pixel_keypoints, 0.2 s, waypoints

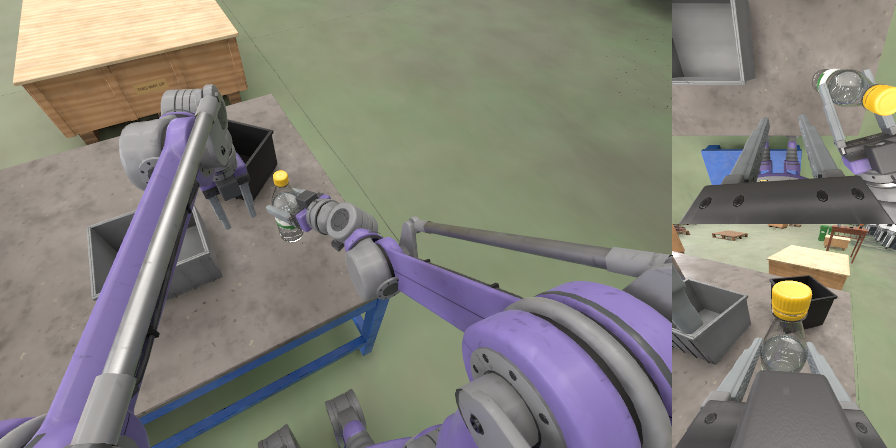R -121 -53 748, -63 -24 74, 71 -58 41, 62. L -194 -14 647, 1 58 81, 84 -44 31, 43. Camera 776, 0 -58 -81

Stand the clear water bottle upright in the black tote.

R463442481421442486447416482 L356431485393484487363505486
